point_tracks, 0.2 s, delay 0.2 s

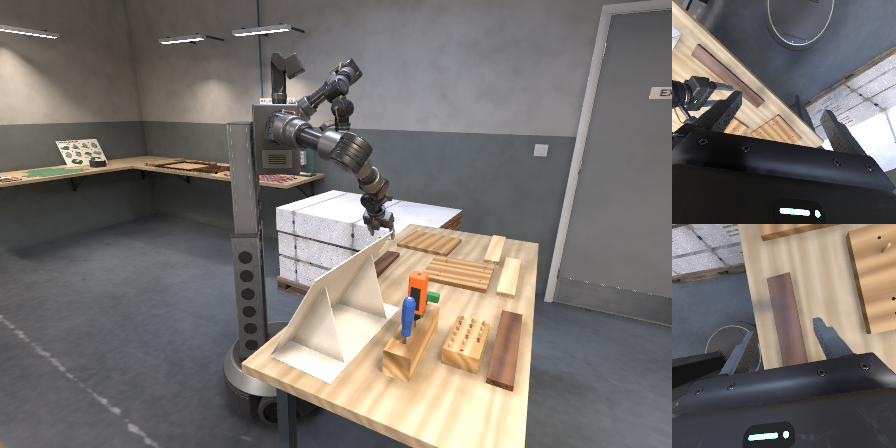R 189 42 1499, 25 65 71, 88 16 -45, 78. L 26 -282 1597, -1 95 30, -8 -30 95, 110. Base. Camera 636, 1 -95 -30
0: (376.3, 213.4, 1.414)
1: (370.4, 231.3, 1.522)
2: (392.9, 235.3, 1.477)
10: (341.3, 129.2, 1.561)
11: (339.5, 155.9, 1.659)
12: (342.5, 159.9, 1.535)
base: (0.000, 0.000, 0.000)

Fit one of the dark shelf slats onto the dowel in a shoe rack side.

0: (376.0, 216.6, 1.418)
1: (370.1, 234.2, 1.526)
2: (392.6, 238.3, 1.482)
10: (341.2, 129.2, 1.561)
11: (339.5, 155.9, 1.659)
12: (342.4, 159.9, 1.535)
